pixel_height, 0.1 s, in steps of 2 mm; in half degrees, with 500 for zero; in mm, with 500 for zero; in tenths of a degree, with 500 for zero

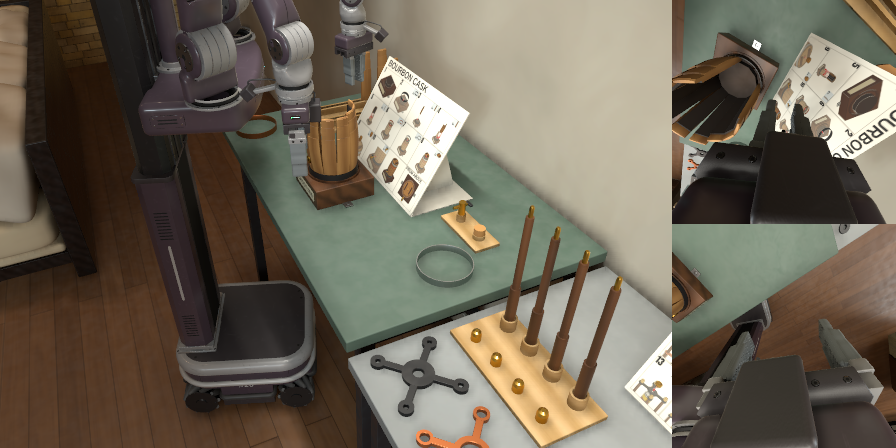R -92 575 987, 0 100 0, 4 0 -100, 94. L 27 631 1490, 0 100 -2, 75 1 67, 24. Base. Camera 1684, -2 60 80, 100 4 0

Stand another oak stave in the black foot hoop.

R299155554500500500500 L355070523501476501500 B500500500
